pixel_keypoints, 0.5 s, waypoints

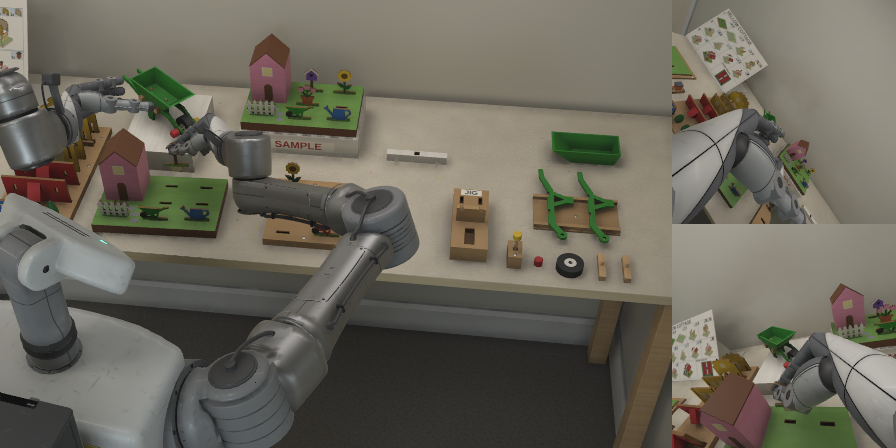R -305 -147 1949, -80 30 52, 18 -70 69, 0, tips 17 42 133, 18 55 135, 7 48 68, -11 46 60. L -334 -211 1653, 84 -20 51, 55 32 -77, 104, tips 9 10 133, 25 -112 135, 6 -113 135, -11 -113 131. Base. Camera 1358, -1 -72 -69

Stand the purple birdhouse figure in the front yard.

R382374515334410514337400514t505536480i508463477m500500500r500499501 L224321500311319500281293500 B500500500
